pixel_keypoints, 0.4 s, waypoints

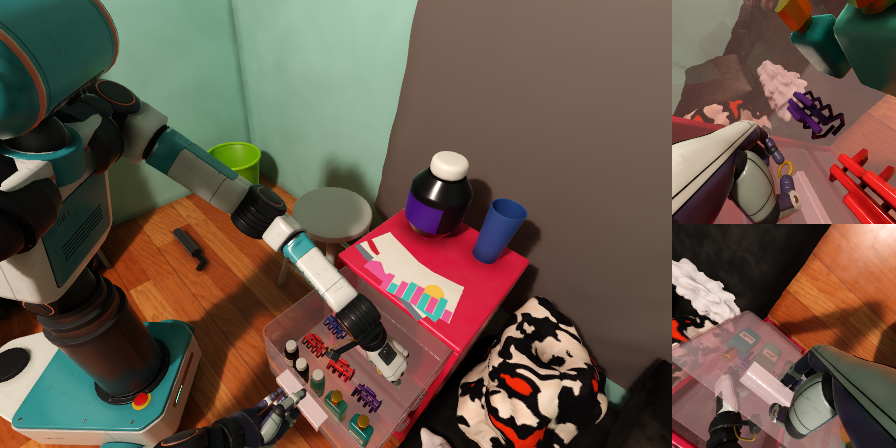R -68 332 611, 71 -45 54, -4 74 67, 9, tips 15 33 122, 21 59 122, 4 54 124, -12 57 121, -27 61 108. L 113 353 791, 1 47 88, -73 -60 33, 1, tips 18 -31 104, 18 -63 104, 7 -33 74, -8 -29 67, -17 -31 59. Camera 904, 5 -74 -67

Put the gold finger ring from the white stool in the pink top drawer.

R408838498463756505463762495t501519493i499493498m500494496r500495498l501499500 L551707498540707500549721497t500502500i500499500m500500501r500500501l500500501
